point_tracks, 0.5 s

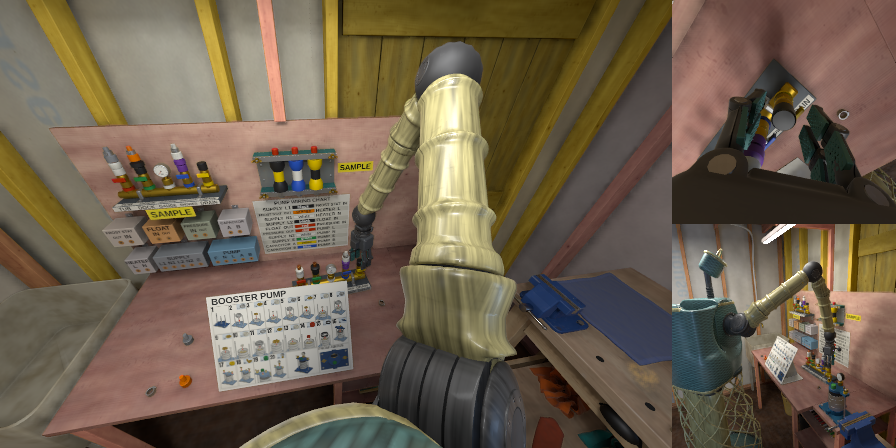R 104 155 965, 1 82 58, 62 45 -64, 56. Base. Head -49 35. Camera 822, 0 -81 -58
0: (361.0, 237.3, 0.896)
1: (353.3, 254.3, 0.990)
2: (365.5, 264.0, 0.941)
base: (0.000, 0.000, 0.000)
head: (-0.859, 0.618)

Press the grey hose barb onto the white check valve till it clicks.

0: (355.9, 220.3, 0.856)
1: (348.4, 239.7, 0.950)
2: (360.9, 249.0, 0.901)
head: (-0.858, 0.619)
